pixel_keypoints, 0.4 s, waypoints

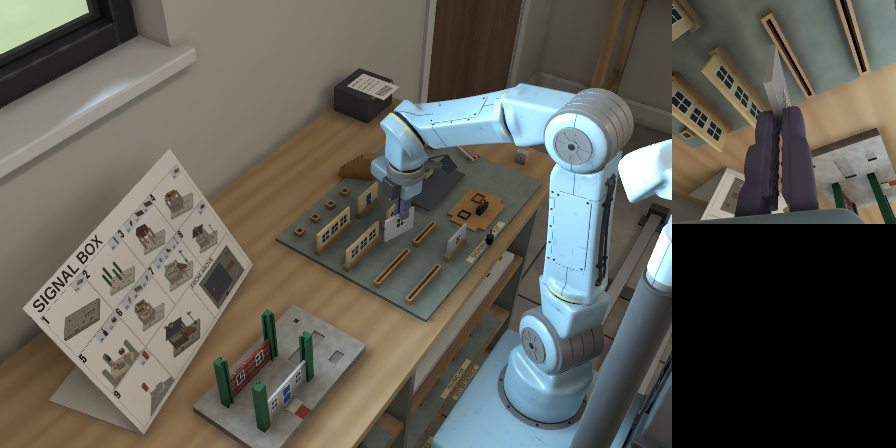R 128 -24 1360, 1 73 68, 59 55 -59, 4. Base. Camera 1062, 0 -73 -68

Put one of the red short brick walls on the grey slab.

R522449414519521419522532419
